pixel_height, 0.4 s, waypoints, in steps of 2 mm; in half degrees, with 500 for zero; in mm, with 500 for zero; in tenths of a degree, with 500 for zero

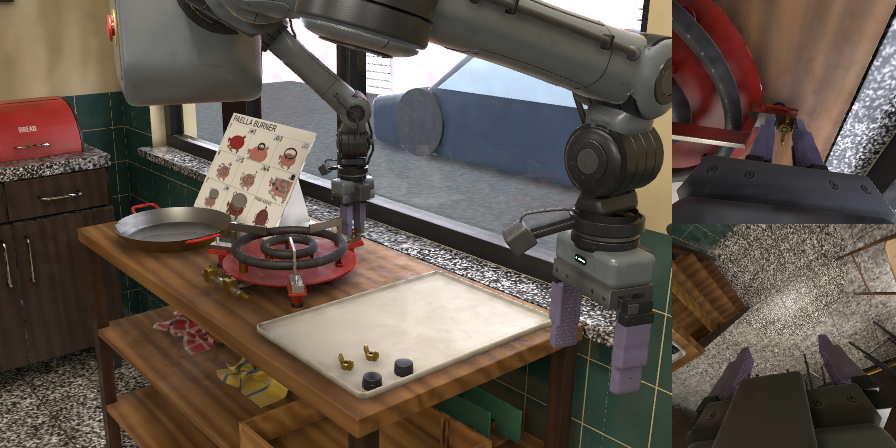R 260 367 717, 0 100 0, 30 0 -95, 94. L 36 560 1756, 0 100 0, 79 0 61, 26. Base. Camera 1484, 0 30 95, 100 1 0

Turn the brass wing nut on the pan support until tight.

R592354559 L352225466500500500505
